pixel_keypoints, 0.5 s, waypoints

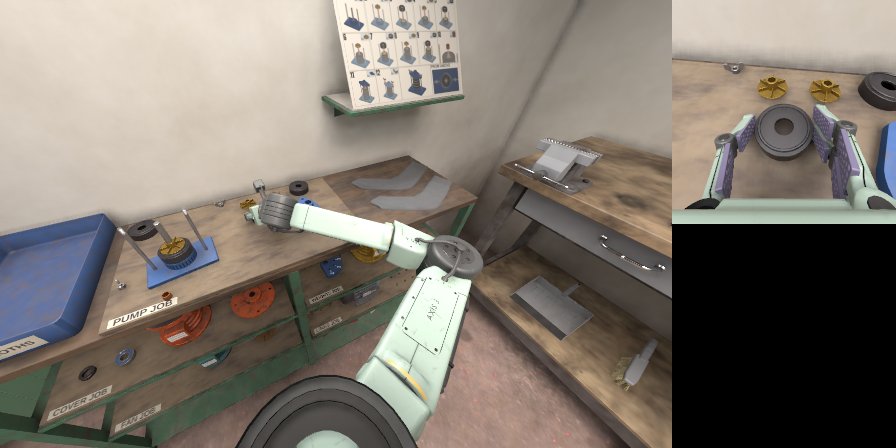R -236 -41 710, -46 -6 89, 83 -37 41, 71. Base. Camera 487, 0 -74 -67

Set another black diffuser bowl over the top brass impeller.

R432478495412484499437471493
